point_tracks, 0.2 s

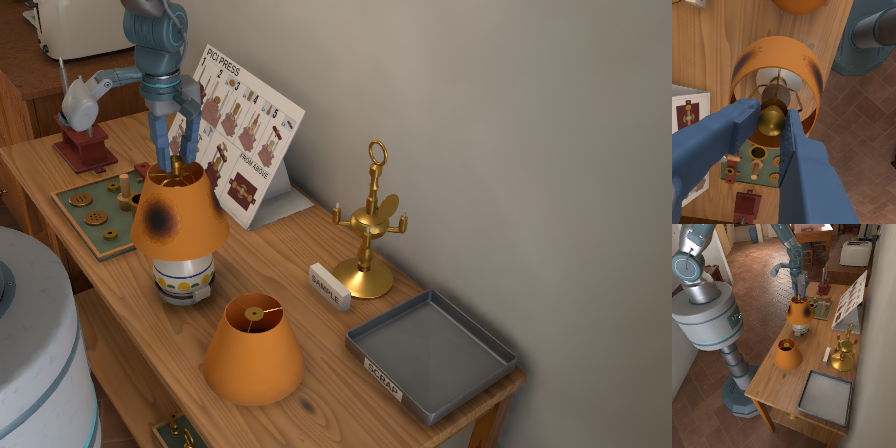R -295 -110 1200, -7 80 60, -83 28 -48, 25. Base. Camera 948, 7 -80 -59
0: (161.6, 98.6, 1.128)
1: (179.0, 157.5, 1.211)
2: (154.5, 163.6, 1.189)
base: (0.000, 0.000, 0.000)

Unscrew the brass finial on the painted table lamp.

0: (163.9, 101.0, 1.127)
1: (172.9, 160.7, 1.205)
2: (165.6, 165.8, 1.190)
